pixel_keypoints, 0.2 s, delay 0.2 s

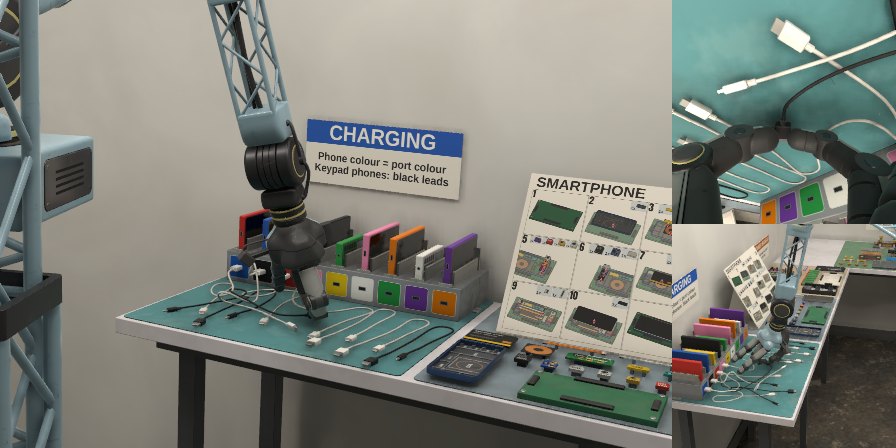R -38 153 1641, 22 91 35, -29 -28 91, 8, tips 0 -17 159, 30 126 155, 0 14 161, -30 126 156. Camera 495, 5 -98 -20

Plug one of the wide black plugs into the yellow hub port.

R459540506479637501479631497t500511493i500500500m500482490r500499501
